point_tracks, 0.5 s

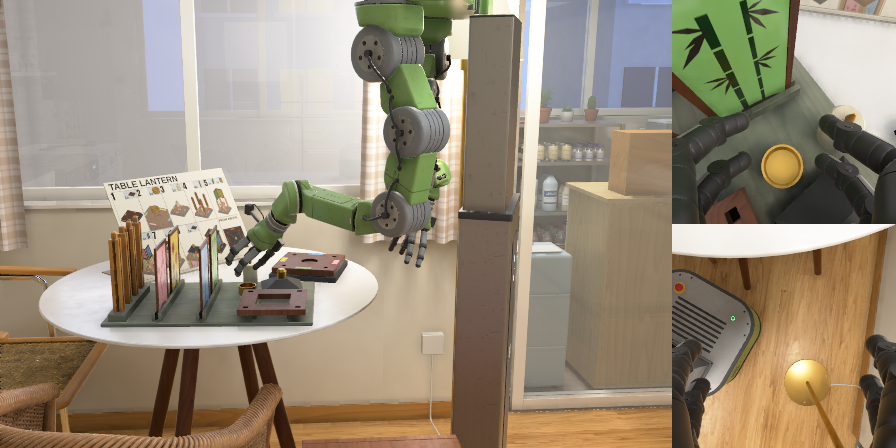R 203 92 2082, -34 93 12, -23 -21 95, 126, tips 18 -74 147, 18 74 147, -18 74 147, -18 -74 147. L -234 100 1790, -57 65 50, 52 -18 83, 54, tips 18 35 146, 18 -35 146, -18 -35 146, -18 35 147. Base. Camera 1295, 0 -98 -21
0: (417.9, 216.0, 2.068)
1: (412.0, 260.4, 2.013)
2: (395.9, 248.1, 2.152)
3: (0.018, -0.074, 0.147)
4: (0.018, 0.074, 0.147)
5: (-0.018, 0.074, 0.147)
6: (-0.018, -0.074, 0.147)
10: (267.4, 231.9, 1.730)
11: (251.8, 259.2, 1.821)
12: (233.2, 265.8, 1.759)
13: (0.018, 0.035, 0.146)
14: (0.018, -0.035, 0.146)
15: (-0.018, -0.035, 0.146)
16: (-0.018, 0.035, 0.147)
base: (0.000, 0.000, 0.000)

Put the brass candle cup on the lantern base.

0: (417.9, 216.0, 2.068)
1: (412.0, 260.4, 2.013)
2: (396.0, 248.1, 2.152)
10: (266.3, 242.5, 1.738)
11: (251.9, 270.9, 1.827)
12: (233.6, 278.0, 1.764)
14: (0.018, -0.036, 0.146)
15: (-0.018, -0.036, 0.146)
16: (-0.018, 0.035, 0.146)
